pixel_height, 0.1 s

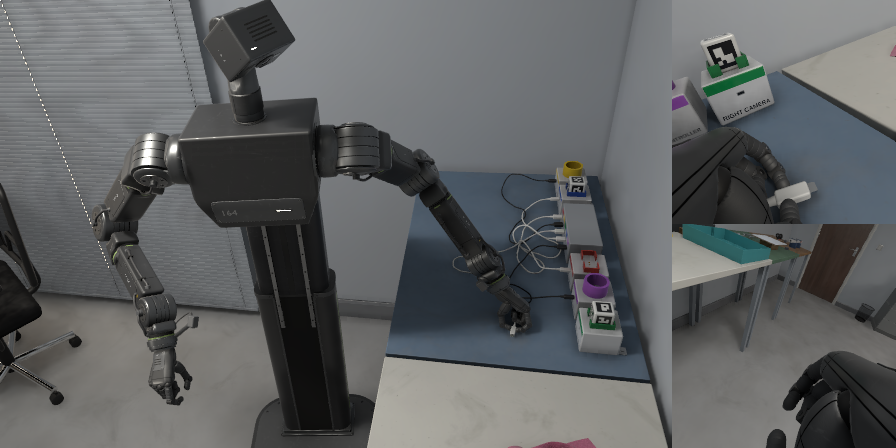R -432 1046 855, 34 94 -8, -22 0 -98, 10, tips 14 23 91, 14 56 92, 5 37 62, -8 34 55, -18 33 50. L 357 1153 1084, -13 90 -42, -95 0 30, 3, tips 15 -28 90, 17 -48 91, 5 -37 53, -8 -34 48, -18 -34 43. Base. Camera 1152, -5 58 81, 100 9 0

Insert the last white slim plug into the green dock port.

R184394106t500500501i500500500m500500500r500500499l500500500 L514326020500491500497t501494498i500507497m500499499r499499499l500499499 B500500500
